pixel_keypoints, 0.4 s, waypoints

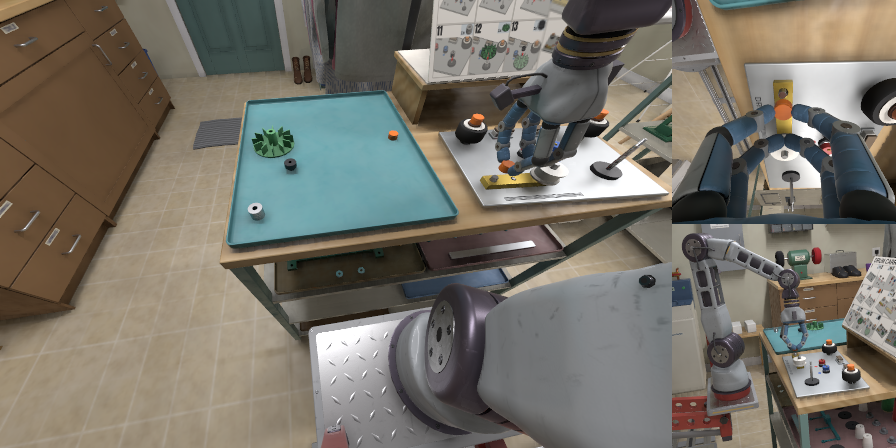R 317 -111 383, 19 56 80, -9 -81 59, 17, tips 19 -17 147, 18 16 147, -18 7 143, -18 -7 143. Base. Camera 317, 0 -58 -81

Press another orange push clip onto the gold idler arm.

R719301521681415528674402505t500510497i500486495m500498499r500502498 B500500500
